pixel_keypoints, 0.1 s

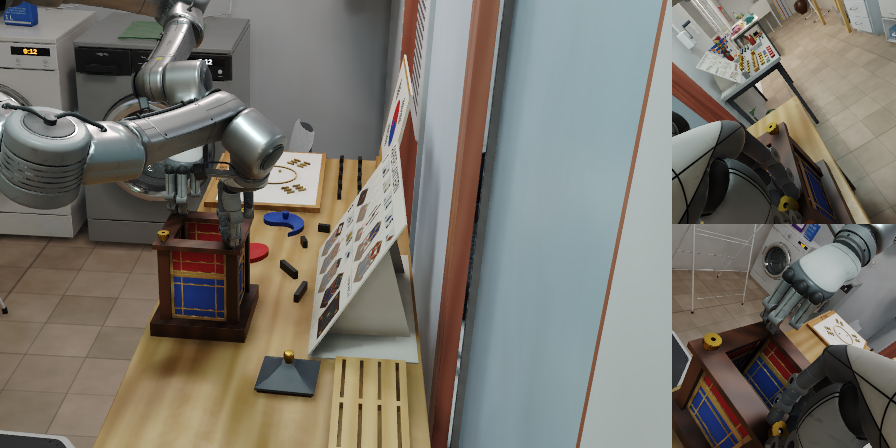R -177 23 1499, -4 92 39, -28 -39 88, 8, tips 16 38 134, 26 62 136, 6 62 135, -11 43 67. L -289 -34 1617, -4 91 42, -7 -42 90, 8, tips 17 -39 133, 26 -63 134, 7 -63 134, -11 -43 67. Base. Camera 842, 4 -91 -41

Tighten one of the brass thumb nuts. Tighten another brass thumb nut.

R395421499394523502397516497t500513496i498491496m500493497r500500498 L343379500347467497342473502t501475489i498511496m499511495r500500498 B500500500
